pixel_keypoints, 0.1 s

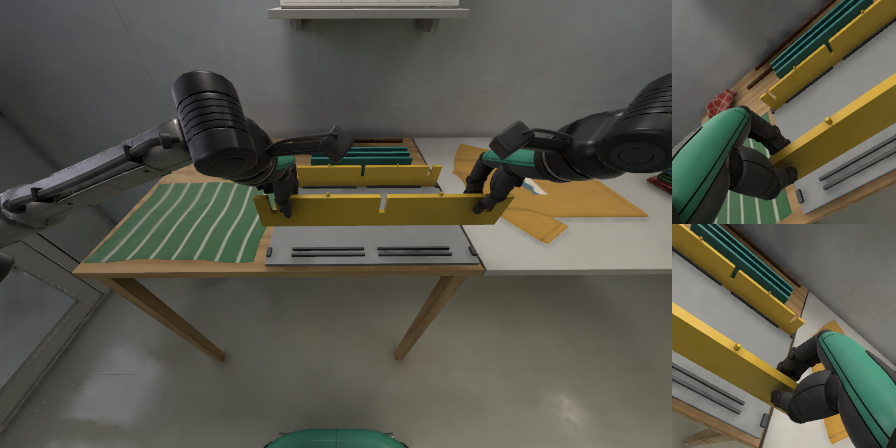R 252 -37 402, -1 64 76, -1 -76 64, 4, tips 14 37 124, 22 56 125, 5 56 125, -10 43 56, -22 42 51. L -85 -32 403, 0 66 76, 0 76 -66, 4, tips 14 -35 124, 23 -54 125, 8 -55 125, -10 -43 56, -22 -42 51. Base. Head 0 31. Camera 1199, 0 -70 -71

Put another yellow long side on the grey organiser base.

R679376504639474507635463499t498528487i498487494m500483490r500499500l500500500 L439382504451478507452467499t501469486i497518491m498509495r500501501l500500500 E500499
